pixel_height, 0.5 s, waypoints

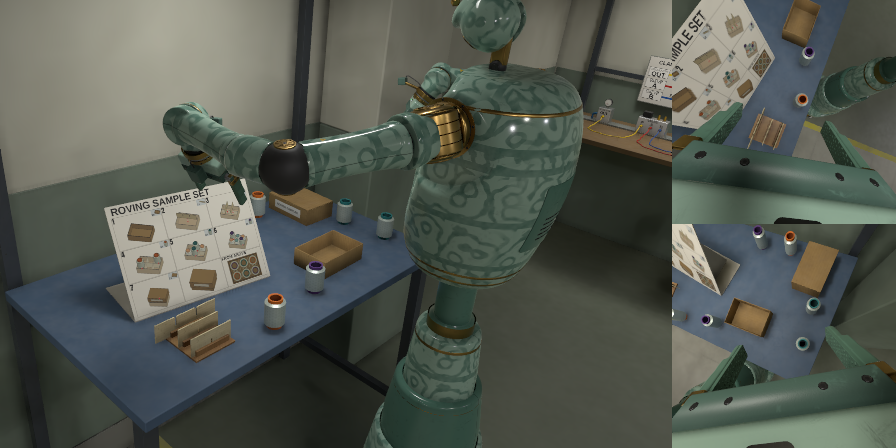R 242 539 1809, -50 86 5, 11 0 99, 110. L -214 544 1238, 25 87 43, 86 0 -51, 110. Base. Camera 937, 4 44 90, 100 -9 0

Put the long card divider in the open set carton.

R391166278 L220237273500500500500
